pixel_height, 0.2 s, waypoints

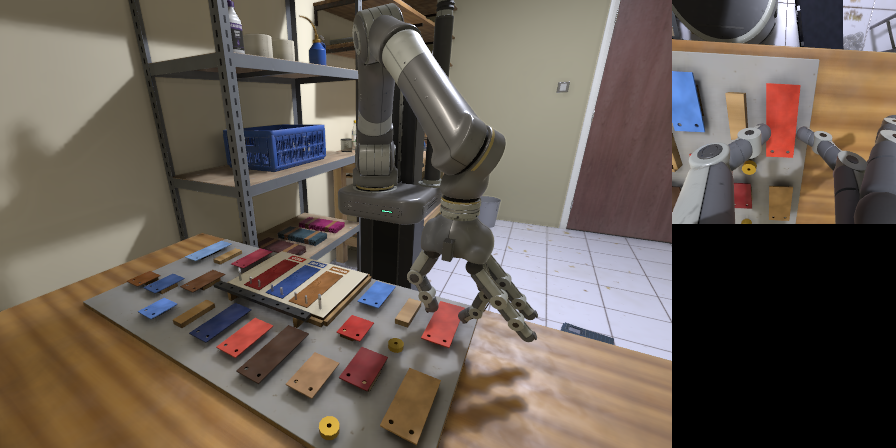R 193 347 488, 0 100 0, 85 0 -52, 35, tips 0 -30 176, 30 124 158, 0 28 179, -30 124 158. Base. Camera 408, -1 35 94, 100 3 0

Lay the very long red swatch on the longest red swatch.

R447307056499500500501t500500500i500501499m500500500r500501499 B500500500
